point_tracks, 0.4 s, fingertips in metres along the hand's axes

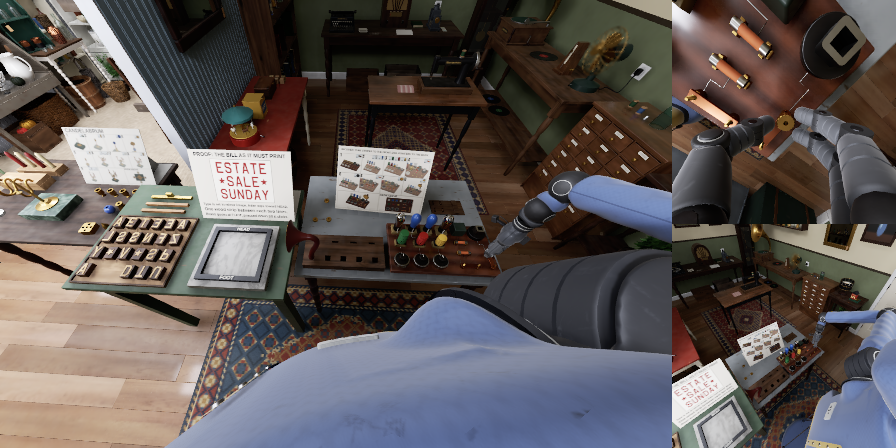R 634 110 908, 1 58 81, 83 -45 32, 24, tips 0 -24 176, 15 23 178, -15 22 178. Base. Head -20 54. Camera 879, -1 -58 -81
0: (509.8, 234.1, 0.811)
1: (487.9, 252.9, 0.901)
2: (494.5, 247.5, 0.915)
3 thumb: (0.000, -0.024, 0.176)
4 index: (0.015, 0.023, 0.178)
5 middle: (-0.015, 0.022, 0.178)
base: (0.000, 0.000, 0.000)
head: (-0.350, 0.949)

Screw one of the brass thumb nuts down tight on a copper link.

0: (509.7, 234.0, 0.811)
1: (488.7, 254.9, 0.896)
2: (493.5, 245.6, 0.920)
3 thumb: (0.000, -0.031, 0.177)
4 index: (0.015, 0.029, 0.178)
5 middle: (-0.015, 0.028, 0.178)
